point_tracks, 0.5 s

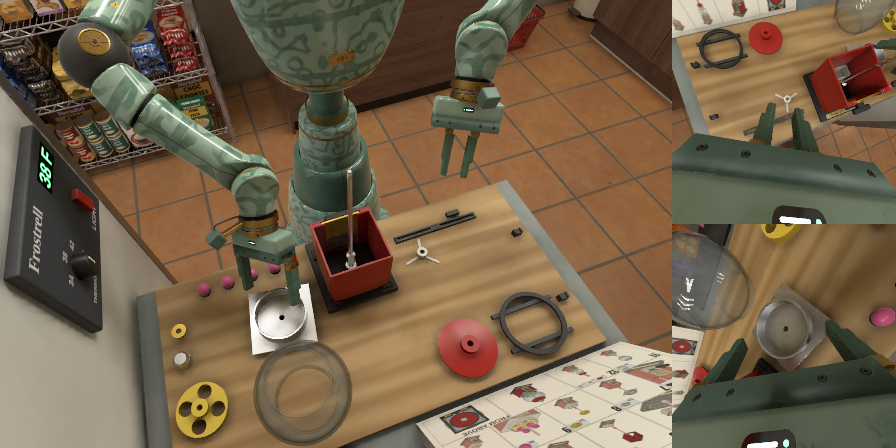R -123 124 767, 8 93 35, -81 -14 56, 109. L 212 -98 737, -9 92 39, -98 -16 15, 24. Base. Camera 792, -4 -55 -84
0: (259.7, 229.7, 0.724)
1: (295.5, 297.7, 0.731)
2: (245.3, 281.6, 0.803)
10: (467.9, 99.2, 0.691)
11: (440.9, 166.7, 0.740)
12: (465.8, 170.1, 0.734)
base: (0.000, 0.000, 0.000)

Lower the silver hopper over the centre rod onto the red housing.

0: (262.1, 232.6, 0.745)
1: (308.2, 288.9, 0.769)
2: (239.8, 300.1, 0.767)
